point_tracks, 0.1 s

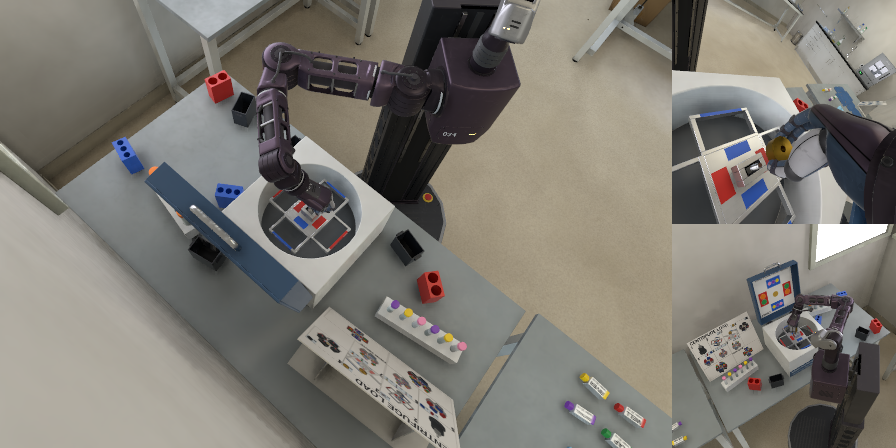R -48 -48 1067, -9 39 91, 98 22 0, 25, tips 12 19 104, 20 57 105, 5 57 105, -8 35 47, -18 35 43. Base. Camera 1932, 10 -38 -92
0: (319.0, 181.6, 0.957)
1: (307.9, 202.3, 1.067)
2: (325.1, 206.2, 1.067)
3: (0.012, 0.019, 0.104)
4: (0.020, 0.057, 0.105)
5: (0.005, 0.057, 0.105)
6: (-0.008, 0.035, 0.047)
7: (-0.018, 0.035, 0.043)
base: (0.000, 0.000, 0.000)

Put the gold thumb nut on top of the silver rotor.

0: (312.8, 180.6, 0.962)
1: (304.8, 201.8, 1.072)
2: (316.3, 204.2, 1.072)
3: (0.014, 0.037, 0.099)
4: (0.019, 0.048, 0.103)
5: (0.005, 0.050, 0.102)
6: (-0.008, 0.034, 0.048)
7: (-0.018, 0.034, 0.043)
